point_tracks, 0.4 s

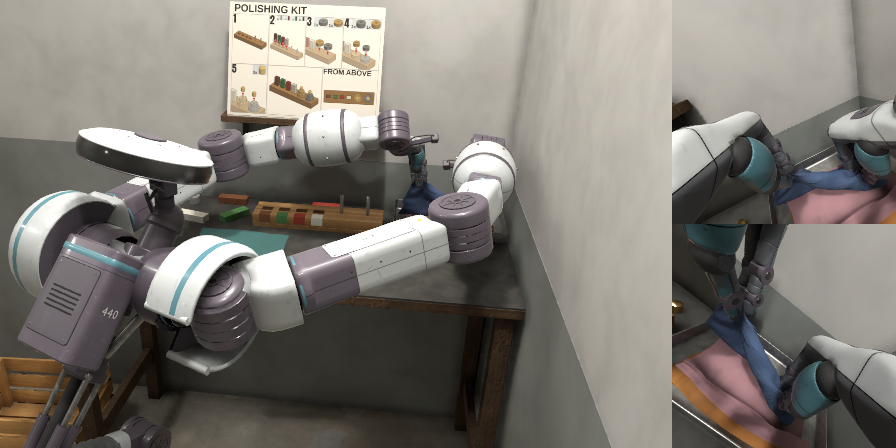R 371 -37 1804, 2 90 44, 5 -44 90, 0, tips 20 50 153, 33 65 156, 6 58 153. L 238 -129 1795, 23 80 55, -18 59 -79, 0, tips 20 -47 155, 32 -63 155, 5 -63 154. Base. Camera 1582, 3 -90 -43
0: (467.7, 170.7, 1.751)
1: (465.3, 211.4, 1.795)
2: (464.4, 208.5, 1.813)
3: (0.020, 0.050, 0.153)
4: (0.033, 0.065, 0.156)
5: (0.006, 0.058, 0.153)
10: (411.8, 141.0, 1.729)
11: (418.6, 179.7, 1.787)
12: (419.1, 175.9, 1.803)
13: (0.020, -0.047, 0.155)
14: (0.032, -0.063, 0.155)
15: (0.005, -0.063, 0.154)
base: (0.000, 0.000, 0.000)

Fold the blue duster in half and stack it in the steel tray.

0: (469.0, 165.2, 1.740)
1: (467.2, 205.8, 1.787)
2: (466.4, 202.7, 1.805)
3: (0.024, 0.071, 0.145)
4: (0.029, 0.047, 0.148)
5: (0.007, 0.055, 0.151)
10: (411.8, 141.1, 1.730)
11: (418.6, 179.8, 1.788)
12: (419.1, 176.0, 1.804)
13: (0.024, -0.074, 0.145)
14: (0.029, -0.047, 0.148)
15: (0.006, -0.057, 0.151)
